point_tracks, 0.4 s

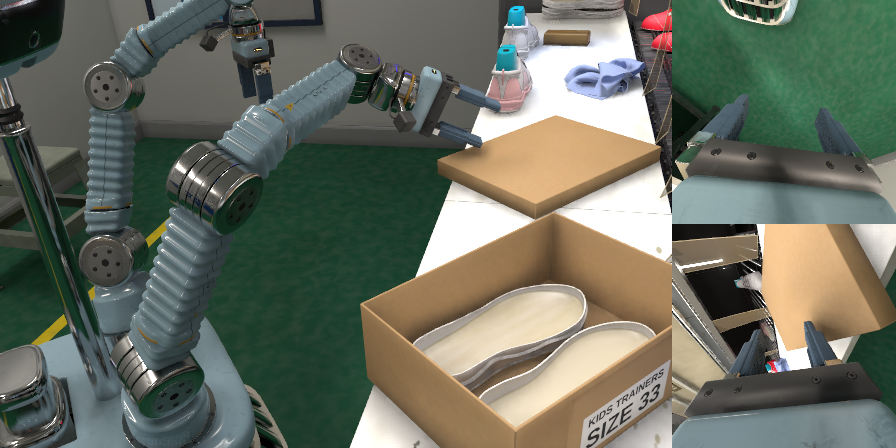R 239 -165 1035, 94 33 10, -34 80 49, 55. L -163 -265 1331, 10 87 49, -44 -40 80, 94. Camera 1242, -10 -87 -49
0: (413.6, 95.6, 1.024)
1: (492.6, 101.0, 1.017)
2: (471.9, 141.6, 1.054)
10: (247.3, 38.1, 1.273)
11: (247.6, 89.7, 1.377)
12: (266.4, 103.0, 1.285)

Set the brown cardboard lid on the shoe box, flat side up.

0: (374.4, 108.2, 1.026)
1: (453.4, 97.4, 1.006)
2: (443.2, 141.0, 1.044)
10: (247.1, 38.1, 1.272)
11: (247.5, 89.7, 1.377)
12: (266.3, 102.9, 1.285)
